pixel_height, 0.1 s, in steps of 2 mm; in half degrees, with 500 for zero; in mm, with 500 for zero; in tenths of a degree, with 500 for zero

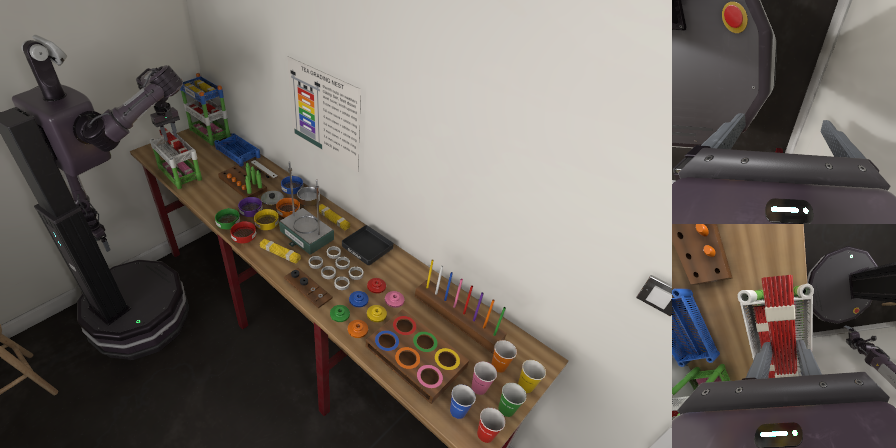R -764 1087 1853, 0 100 0, -77 0 -63, 35. L -1265 1708 1784, 0 100 0, -80 0 60, 110. Base. Camera 2101, 0 66 75, 100 0 0

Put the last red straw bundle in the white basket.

R166138495500499499497 L101243196 B500500500
